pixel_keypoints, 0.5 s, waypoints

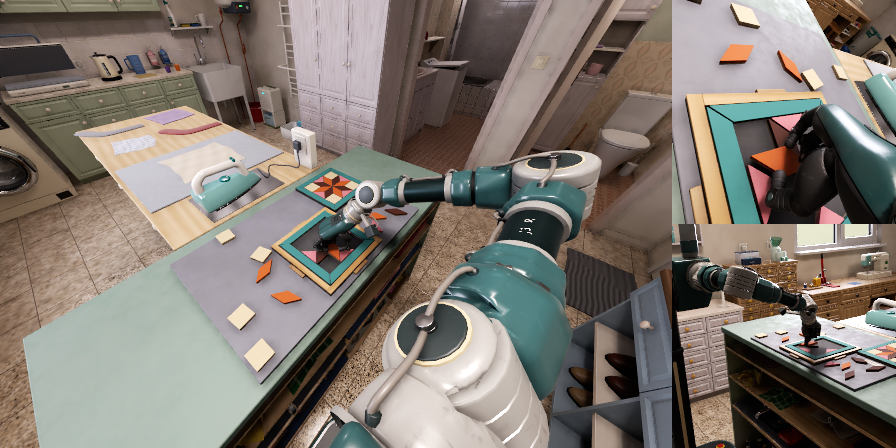R -9 82 681, 1 72 70, -100 5 -4, 17, tips 17 24 107, 17 67 108, 6 45 62, -10 43 56, -22 42 51. Base. Head -48 44. Camera 574, 0 -72 -70

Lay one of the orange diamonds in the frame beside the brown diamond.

R496496508500538507493538508t500504497i501493497m500500500r500500500l500500500 B500500500
